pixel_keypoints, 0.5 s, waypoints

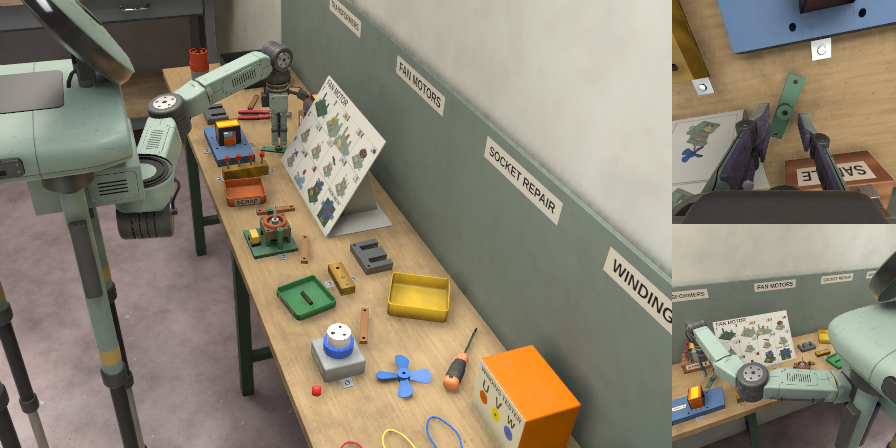R -170 -262 2058, -3 82 58, -17 -57 80, 34. Base. Camera 1037, 3 -81 -58

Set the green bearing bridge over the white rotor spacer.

R442324508443385508441372508 B500500500
